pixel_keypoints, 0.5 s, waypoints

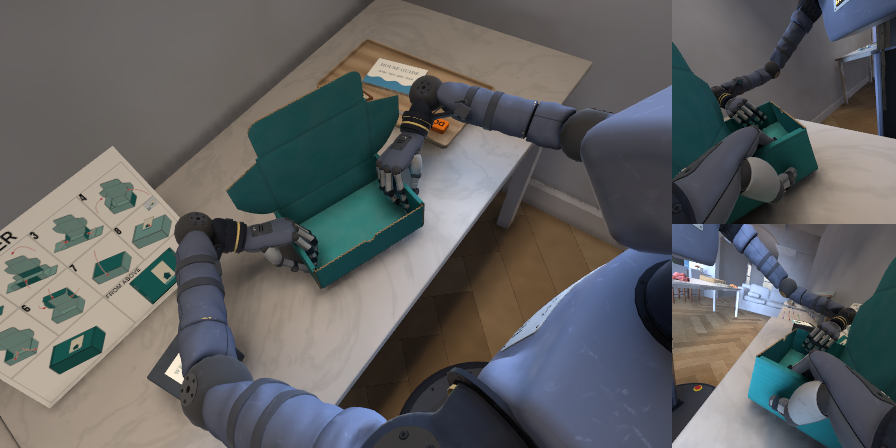R 147 -50 899, 16 89 42, -77 38 -52, 3, tips 22 36 124, 24 56 127, 4 52 125, -12 49 121, -27 50 109. L -60 80 861, 56 60 58, -80 57 19, 3, tips 22 -41 121, 21 -60 125, 4 -58 123, -12 -59 120, -28 -62 109. Base. Camera 811, -13 -53 -84

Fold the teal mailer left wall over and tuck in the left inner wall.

R561347482570431480566436483t496527488i496483493m500495498r499501500l500501500 L431483465469541470475532471t496484494i500512496m500502500r500500500l500501500 B500500500
